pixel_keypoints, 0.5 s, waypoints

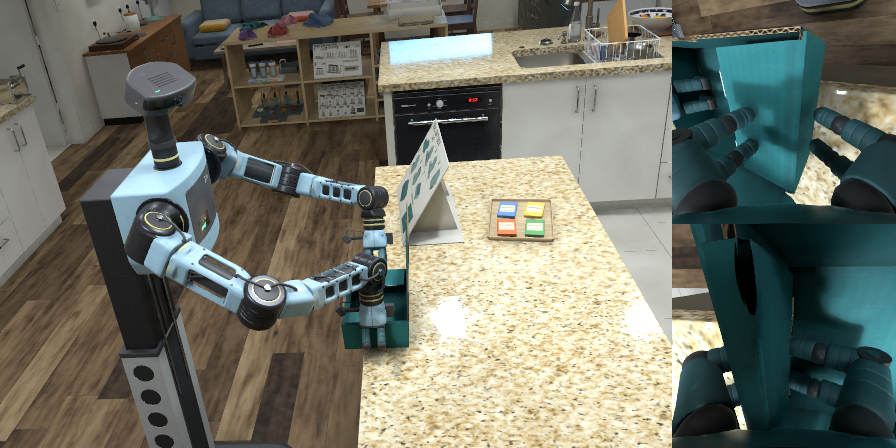R 100 314 1659, 9 94 32, 8 -33 94, 2, tips 19 -9 107, 19 10 106, -19 9 106, -19 -9 107. L 113 148 1827, 5 100 4, 12 -4 99, 53, tips 19 35 118, 19 -34 118, -19 -34 118, -19 34 119. Base. Camera 1969, -10 -88 -46

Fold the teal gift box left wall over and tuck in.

R535625503538692505539688500t500512491i500483486m500483486r500519483 L538537494541590506541600526t500485494i500518493m500518493r500482492 B500500500
